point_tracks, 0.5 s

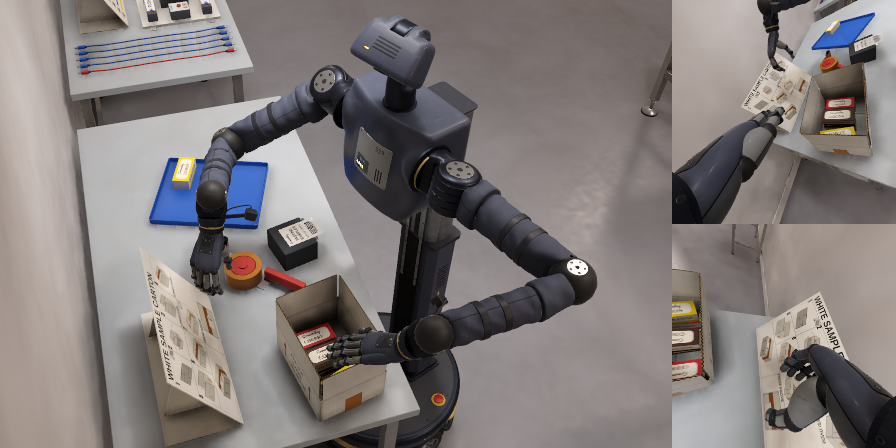R -278 133 1807, 14 59 80, -28 80 -54, 57, tips 15 11 125, 21 83 126, 4 83 126, -13 83 122, -28 85 109. L 88 300 1542, -2 70 72, 92 30 -27, 30, tips 55 -104 74, 27 -144 97, 4 -153 102, -17 -144 98, -40 -122 85. Base. Camera 1648, 2 -70 -71
0: (208.6, 249.7, 1.711)
1: (227.7, 264.0, 1.828)
2: (216.3, 290.2, 1.786)
3: (0.015, 0.011, 0.125)
4: (0.021, 0.083, 0.126)
5: (0.004, 0.083, 0.126)
6: (-0.013, 0.083, 0.122)
7: (-0.028, 0.085, 0.109)
10: (380.9, 332.1, 1.456)
11: (388.2, 370.1, 1.535)
12: (366.1, 361.7, 1.549)
13: (0.055, -0.104, 0.074)
14: (0.027, -0.144, 0.097)
15: (0.004, -0.153, 0.102)
16: (-0.017, -0.144, 0.098)
17: (-0.040, -0.122, 0.085)
base: (0.000, 0.000, 0.000)

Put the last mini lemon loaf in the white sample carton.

0: (172.5, 220.8, 1.776)
1: (197.5, 238.1, 1.887)
2: (179.8, 260.9, 1.851)
6: (-0.013, 0.084, 0.122)
10: (381.1, 332.0, 1.456)
11: (388.3, 370.1, 1.535)
12: (366.3, 361.7, 1.548)
13: (0.056, -0.105, 0.075)
15: (0.005, -0.153, 0.102)
16: (-0.018, -0.144, 0.097)
17: (-0.040, -0.123, 0.085)
